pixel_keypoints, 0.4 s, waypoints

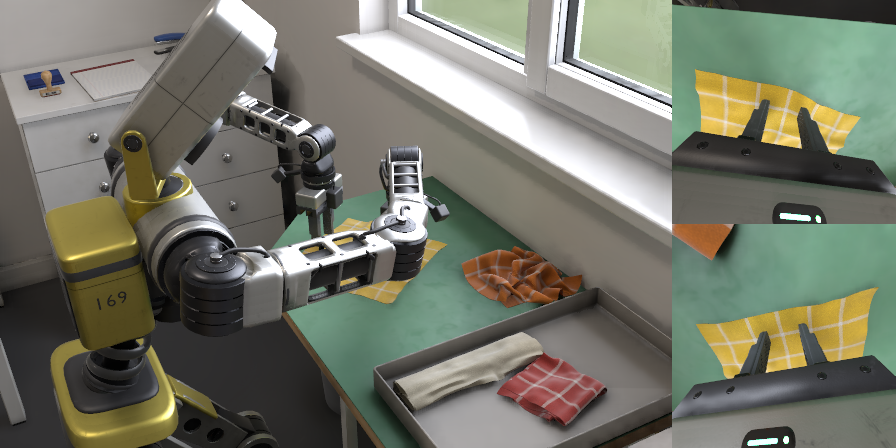R 135 67 1554, 5 86 51, -51 46 -73, 41. L -28 22 1648, 5 86 51, 48 -47 74, 40. Base. Camera 875, -5 -86 -50

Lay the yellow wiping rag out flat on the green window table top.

R569480506 L483446505494512505480533505 B500500500
